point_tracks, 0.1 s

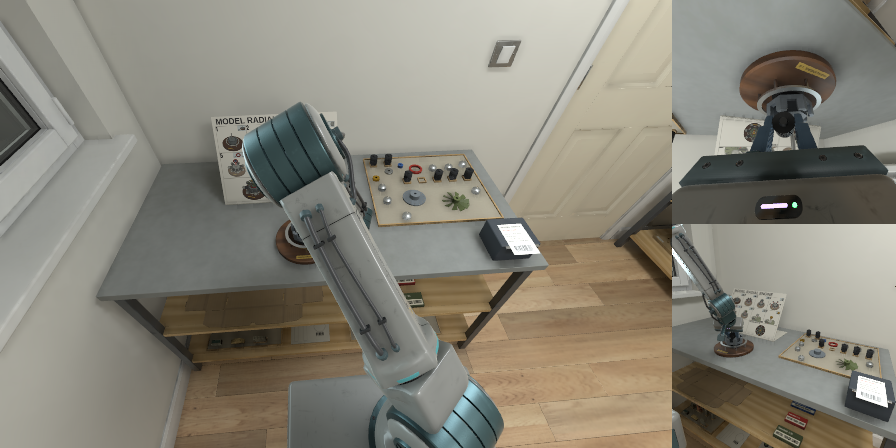R -48 17 881, -41 11 91, -80 43 -42, 28. Base. Head -5 48. Camera 768, 0 -67 -74
0: (335.5, 224.4, 0.773)
1: (325.3, 225.2, 0.891)
2: (311.8, 232.5, 0.871)
base: (0.000, 0.000, 0.000)
head: (-0.086, 0.837)

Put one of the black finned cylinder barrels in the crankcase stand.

0: (329.1, 232.7, 0.769)
1: (317.4, 231.4, 0.884)
2: (311.1, 234.2, 0.876)
